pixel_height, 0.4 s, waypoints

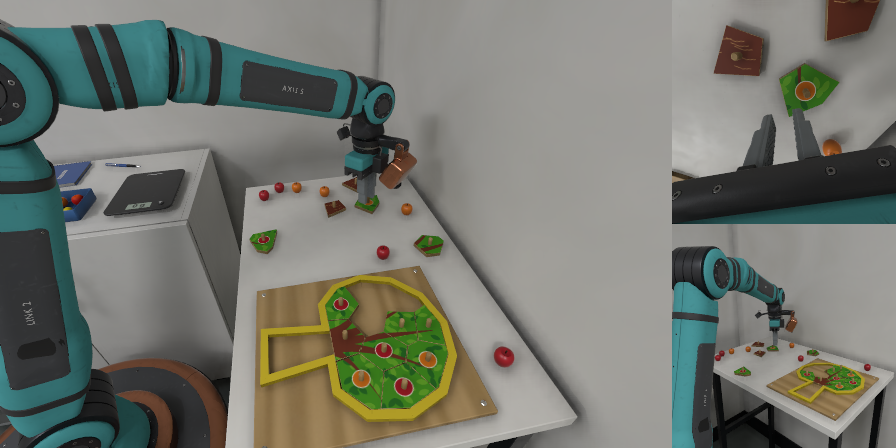R 58 431 680, 0 100 -1, 63 1 78, 22. Base. Camera 483, -2 60 80, 100 4 0

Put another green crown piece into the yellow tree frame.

R368187050501500500500 B500500500
